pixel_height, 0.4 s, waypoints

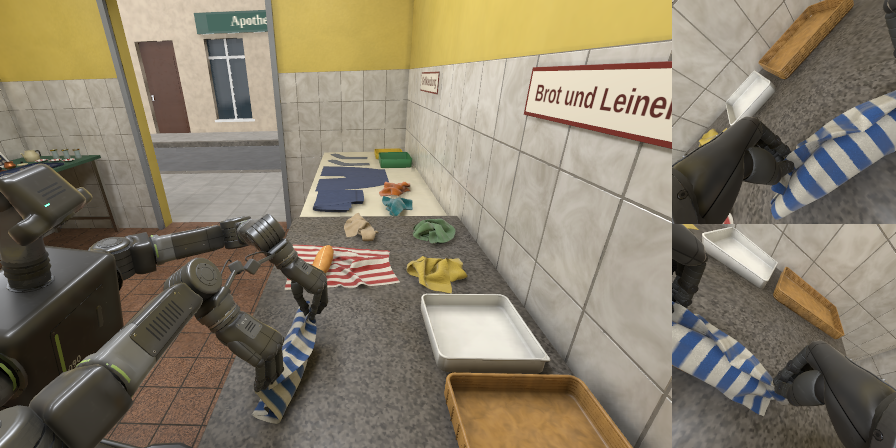R -144 508 455, 0 100 0, 97 0 -25, 0, tips 15 43 125, 22 50 126, 3 49 125, -13 47 122, -28 49 110. L -76 522 642, 0 100 0, -96 0 29, 0, tips 15 -39 125, 21 -53 126, 4 -51 126, -13 -47 121, -28 -49 109. Base. Camera 604, -1 41 91, 100 3 0

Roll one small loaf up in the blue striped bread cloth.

R253374081500503500500t505536480i496479490m502490494r500500500l500500500 L299311079501500501500t504463481i498523489m501511494r500500500l500500500 B500500500
